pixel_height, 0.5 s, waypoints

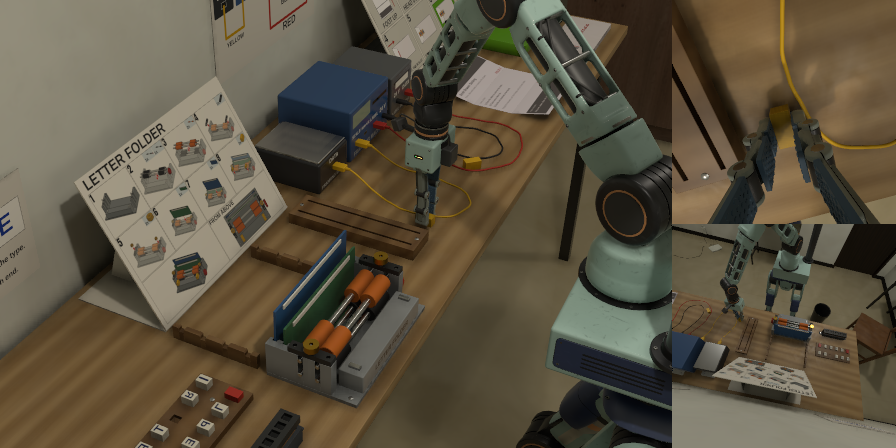R 175 1122 1602, 0 100 0, 52 0 85, 17. Base. Camera 1150, 0 58 81, 100 0 0

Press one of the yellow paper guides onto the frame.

R425195078500500500483 B500500500
